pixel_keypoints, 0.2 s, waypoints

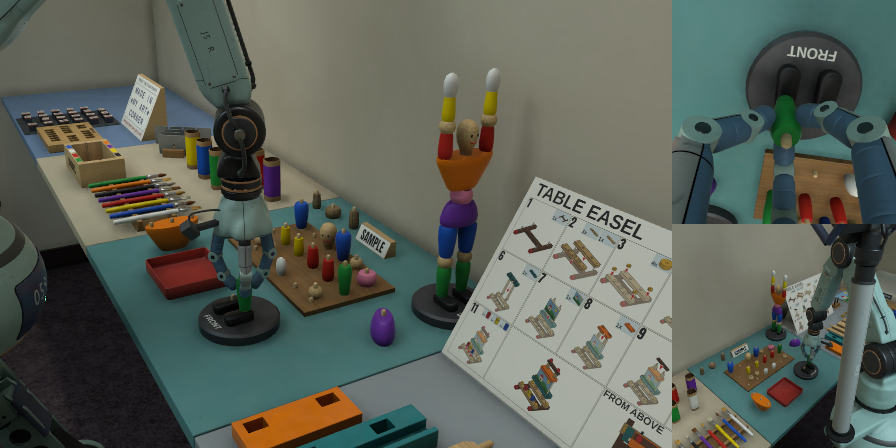R -143 93 1054, -3 92 39, -19 -39 90, 19, tips 0 -16 146, 16 9 146, -16 9 146. Base. Camera 593, 2 -92 -40

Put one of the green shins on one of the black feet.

R406483501409594507407583495t500507497i489494495m511494495 B500500500
